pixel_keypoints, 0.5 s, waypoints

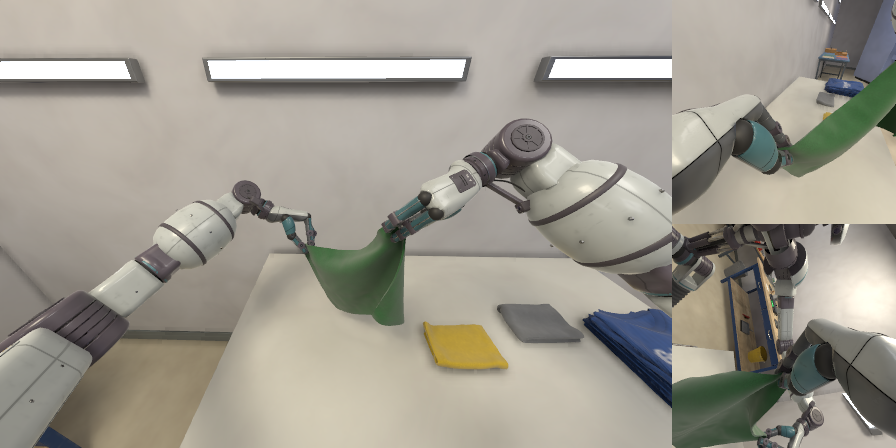R 123 15 450, -60 53 60, -65 12 -75, 0, tips 18 49 153, 31 60 154, 7 65 155. L -91 76 737, 40 92 5, -79 37 -49, 0, tips 22 -45 154, 31 -62 155, 6 -61 153. Base. Head 0 30. Camera 1525, 0 -87 -50

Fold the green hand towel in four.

R619519542566546555561550559t508538482i497477488m500487493 L454470467466521514470517514t504461482i497526488m501509495 B500500500 E500501
